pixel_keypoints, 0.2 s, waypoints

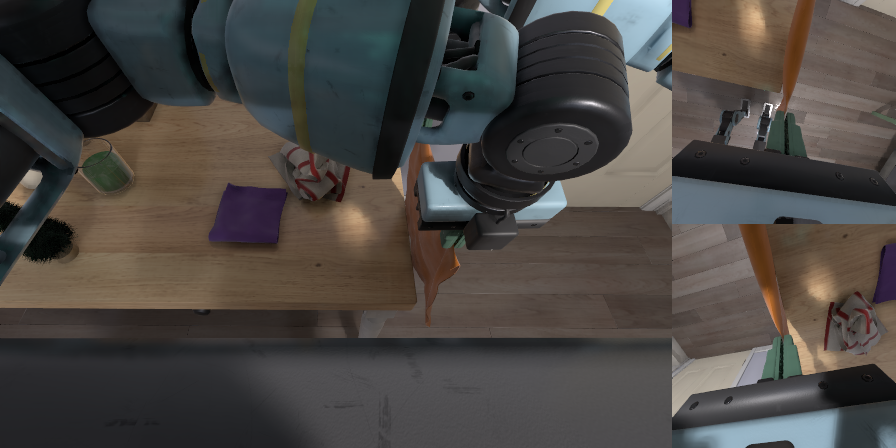R 132 -153 502, 5 54 84, -100 2 5, 2. L 136 15 382, 5 41 91, 100 -2 -5, 2. Base. Head 0 58. Camera 1337, 0 -53 -85

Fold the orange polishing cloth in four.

R582236503573351504562351503 L626438506600518505585519503 B500500500
